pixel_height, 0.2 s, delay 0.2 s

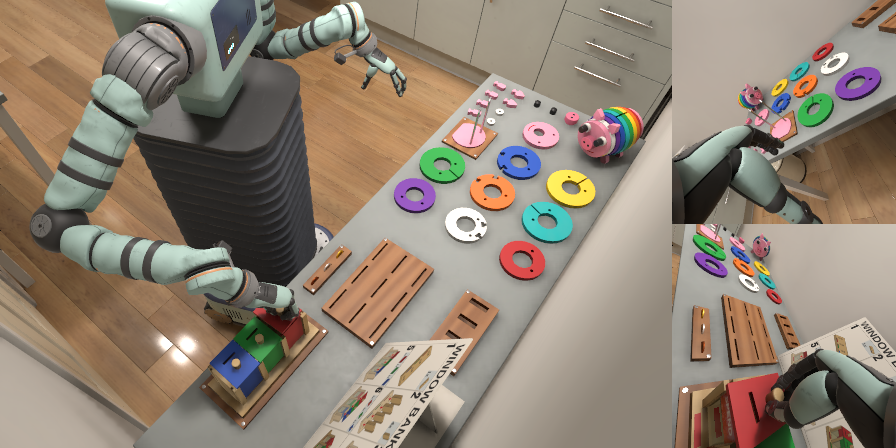R -130 878 407, 0 100 1, 100 0 -5, 7, tips 14 28 104, 19 48 106, 3 46 104. L 98 884 1043, 0 100 0, -96 0 28, 81, tips 13 10 103, 18 -89 104, 3 -90 105. Base. Camera 1023, -2 82 57, 100 3 0

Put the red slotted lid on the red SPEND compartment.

R280313139503512496493t503510497i499490496 L381088139500500500500 B500500500
